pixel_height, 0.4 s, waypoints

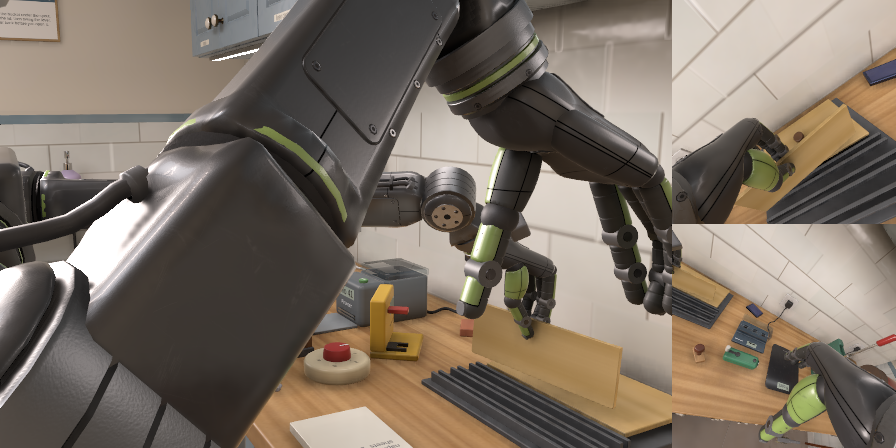R 140 114 399, -1 100 0, 98 1 20, 96, tips 15 -12 123, 21 106 124, 4 106 125, -13 107 122, -28 104 102. L 264 292 855, 12 99 2, -89 12 -44, 0, tips 17 -38 123, 20 -53 126, 5 -51 124, -13 -48 121, -26 -49 109. Base. Camera 406, 0 17 99, 100 1 0

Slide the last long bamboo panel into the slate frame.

R559291292 L500277179500509500500t504463479i499522489m500508495r501503498l499501500 B500500500
